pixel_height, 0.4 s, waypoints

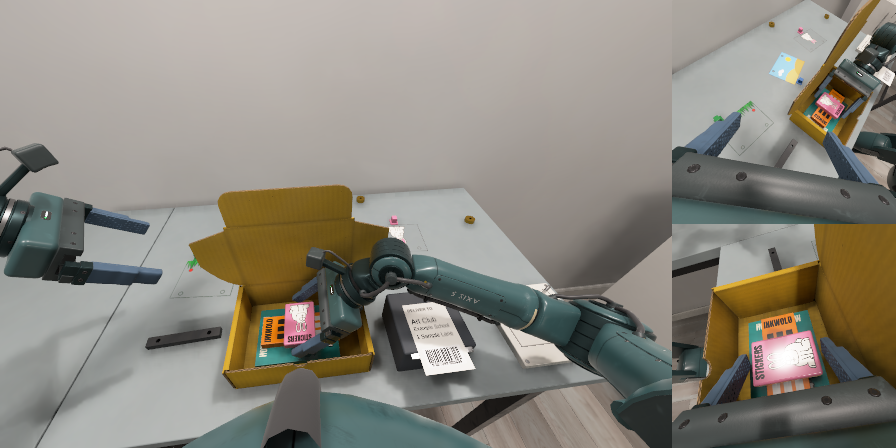R -65 444 235, -71 70 -8, -11 0 99, 94. L -285 279 262, 57 71 42, 59 1 -81, 110. Base. Head -7 41. Camera 488, 0 66 75, 100 0 0

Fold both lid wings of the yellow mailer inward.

R310302106500505500500 E500500
